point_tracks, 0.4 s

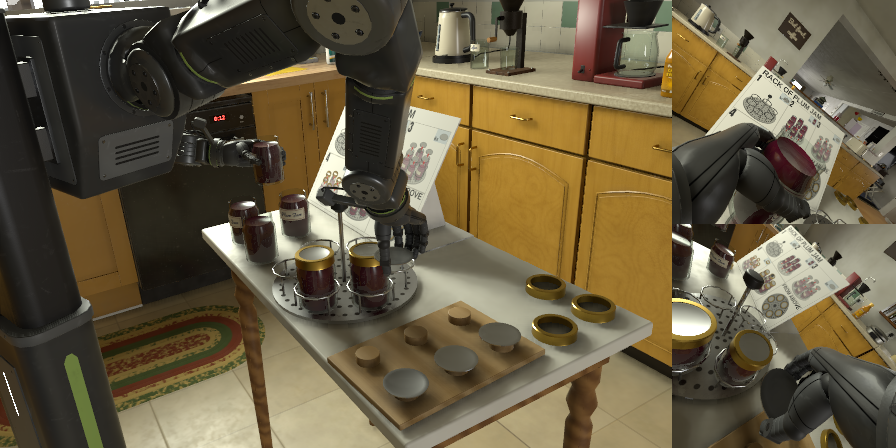R 92 55 909, 7 92 38, 44 -37 82, 52, tips 12 7 104, 18 71 105, 4 71 105, -10 66 102, -23 67 92. L -145 -148 1285, 72 36 -59, -69 32 -65, 57, tips 12 -3 105, 16 -72 105, 3 -73 105, -12 -75 102, -24 -75 91. Base. Camera 532, -7 -92 -39
0: (391.1, 185.7, 0.864)
1: (385.2, 268.2, 0.880)
2: (401.6, 249.0, 0.938)
3: (0.012, 0.007, 0.104)
4: (0.018, 0.071, 0.105)
5: (0.004, 0.071, 0.105)
6: (-0.010, 0.066, 0.102)
7: (-0.023, 0.067, 0.092)
10: (235.6, 141.1, 1.356)
11: (255.6, 160.6, 1.260)
12: (282.3, 151.9, 1.310)
13: (0.012, -0.003, 0.105)
14: (0.016, -0.072, 0.105)
15: (0.003, -0.073, 0.105)
16: (-0.012, -0.075, 0.102)
17: (-0.024, -0.075, 0.091)
base: (0.000, 0.000, 0.000)

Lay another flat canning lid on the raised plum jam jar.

0: (379.8, 124.5, 0.962)
1: (375.0, 199.2, 0.982)
2: (389.5, 186.2, 1.037)
3: (0.013, 0.008, 0.105)
4: (0.018, 0.068, 0.105)
7: (-0.023, 0.068, 0.092)
10: (299.4, 142.1, 1.297)
11: (295.3, 167.5, 1.193)
12: (324.8, 163.6, 1.204)
13: (0.010, -0.043, 0.100)
14: (0.017, -0.048, 0.101)
15: (0.003, -0.058, 0.102)
16: (-0.011, -0.067, 0.102)
17: (-0.022, -0.068, 0.093)
